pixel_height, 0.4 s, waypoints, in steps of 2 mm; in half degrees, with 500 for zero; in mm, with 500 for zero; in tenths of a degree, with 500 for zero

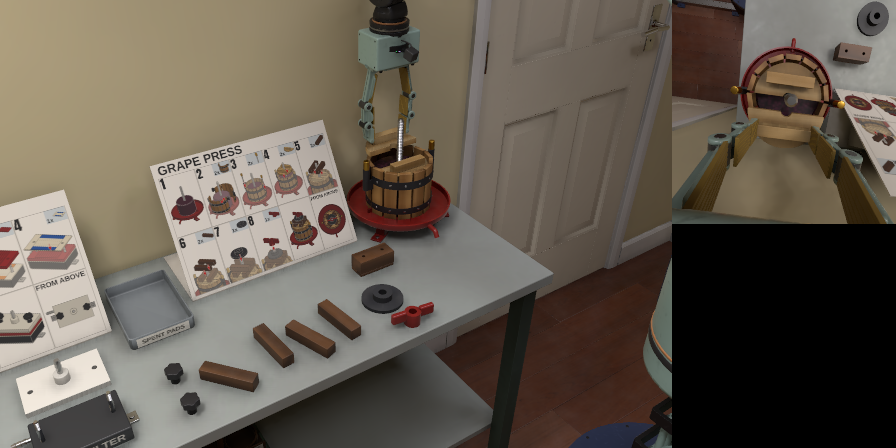R 108 695 1485, -1 100 0, -86 -1 -52, 89. Base. Camera 1680, -1 55 84, 100 2 0

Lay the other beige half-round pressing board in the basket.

R389129492500500500489 B500500500
